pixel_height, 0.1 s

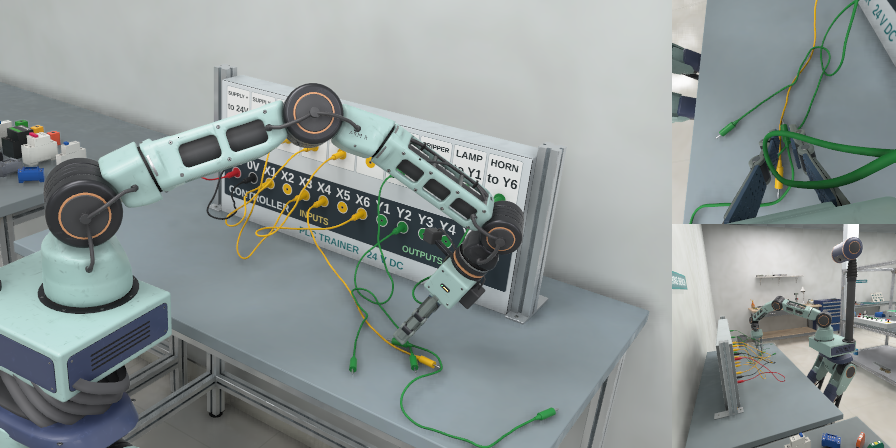R 175 754 1237, -43 86 26, 51 0 86, 19. Base. Camera 796, 2 41 91, 100 -6 0

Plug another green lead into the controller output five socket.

R407331037500500500500 B500500500
